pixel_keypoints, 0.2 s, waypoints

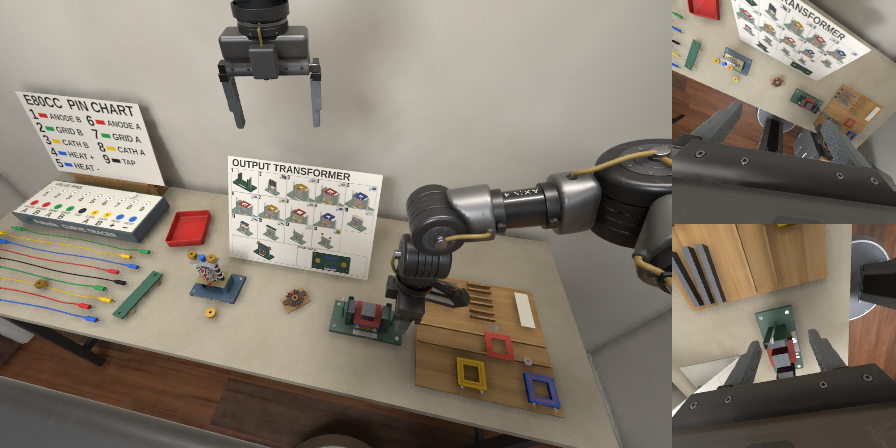R 142 190 636, 0 66 75, -20 73 -65, 65. L -92 -169 469, 0 67 74, 100 -3 2, 110. Base. Camera 736, 0 -67 -74

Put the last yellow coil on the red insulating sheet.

R603610483588624486588680484 L428212500 B500500500
